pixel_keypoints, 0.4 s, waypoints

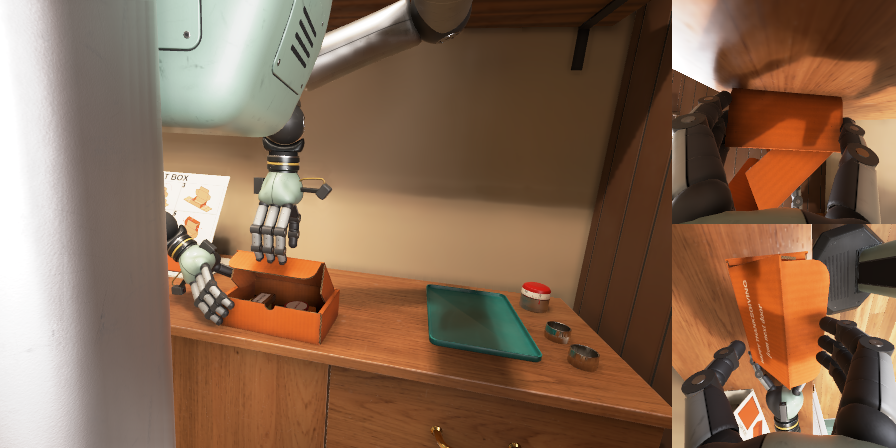R -105 45 672, -5 98 21, -27 19 -95, 86, tips 0 -56 145, 23 48 146, 0 48 146, -23 47 146. L -209 156 740, 77 64 -7, 24 -19 95, 122, tips 0 75 145, 23 -65 147, 0 -65 147, -23 -65 147. Base. Camera 354, 6 -98 -21

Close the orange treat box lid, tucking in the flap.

R443463493452547479433565509t500515500i500492500m500492500r500492500 L361553500416592491386626510t500473507i500519503m500515503r500511502 B500500500
